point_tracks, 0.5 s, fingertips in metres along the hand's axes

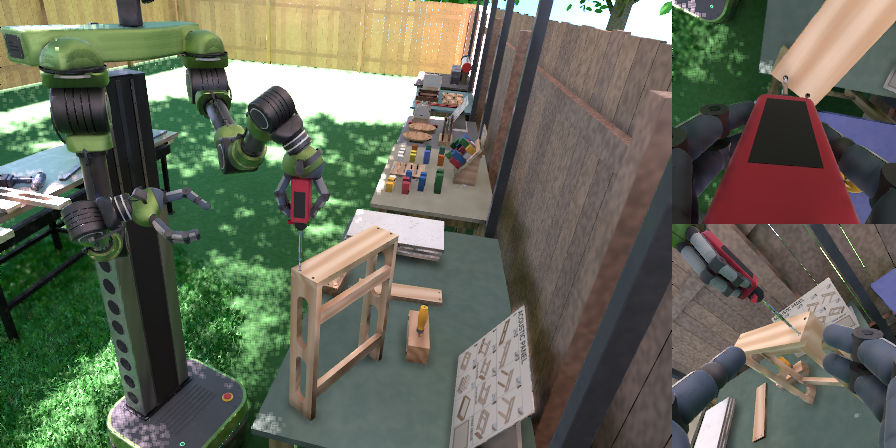R -310 -10 1007, 96 25 7, -20 88 -42, 54, tips 0 -36 145, 12 35 146, -12 35 146. L -79 -32 1024, -7 88 46, 99 13 -9, 35, tips 0 26 144, 12 -26 146, -12 -26 146. Base. Camera 1867, 6 -89 -46
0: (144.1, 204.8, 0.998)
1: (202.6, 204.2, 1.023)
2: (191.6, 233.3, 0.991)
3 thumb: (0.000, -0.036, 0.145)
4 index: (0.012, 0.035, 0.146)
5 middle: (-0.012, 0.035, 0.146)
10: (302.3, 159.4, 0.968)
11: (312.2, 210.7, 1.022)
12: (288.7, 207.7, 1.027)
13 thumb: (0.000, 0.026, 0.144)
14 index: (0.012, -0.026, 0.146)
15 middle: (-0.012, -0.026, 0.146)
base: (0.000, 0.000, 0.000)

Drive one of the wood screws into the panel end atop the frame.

0: (144.0, 204.7, 0.998)
1: (202.5, 204.1, 1.023)
2: (191.4, 233.3, 0.991)
4 index: (0.012, 0.036, 0.146)
5 middle: (-0.012, 0.036, 0.146)
10: (302.1, 163.2, 0.973)
11: (308.8, 213.6, 1.026)
12: (291.6, 211.4, 1.030)
13 thumb: (0.000, -0.013, 0.124)
14 index: (0.012, 0.010, 0.129)
15 middle: (-0.012, 0.010, 0.129)
